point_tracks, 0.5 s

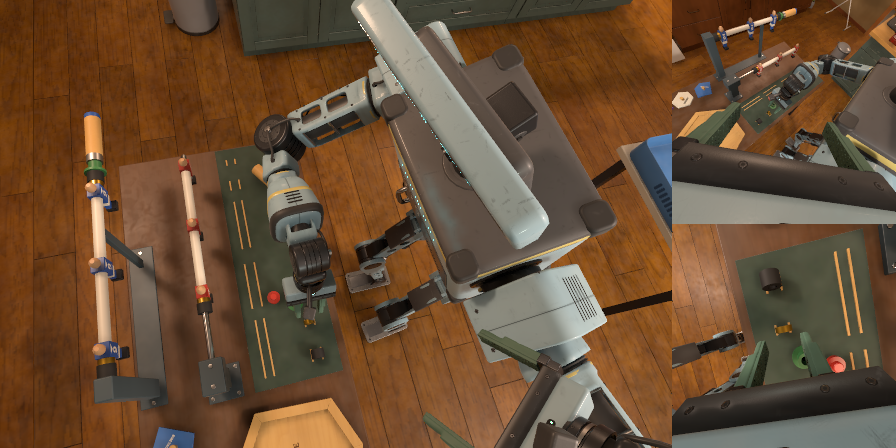R -64 204 1000, -5 66 75, -96 17 -22, 44. L 152 187 501, -61 -25 75, 62 -74 26, 110. Base. Camera 1075, 9 -36 -93
0: (308.3, 280.6, 0.910)
1: (321.0, 305.7, 1.007)
2: (295.1, 311.5, 0.994)
10: (565.3, 444.2, 0.411)
11: (491.0, 335.5, 0.518)
12: (431.8, 426.3, 0.484)
base: (0.000, 0.000, 0.000)

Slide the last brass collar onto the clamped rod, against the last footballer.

0: (308.8, 285.8, 0.929)
1: (321.1, 310.3, 1.026)
2: (295.6, 316.0, 1.012)
10: (565.3, 444.0, 0.411)
11: (491.0, 335.3, 0.518)
12: (431.7, 426.2, 0.484)
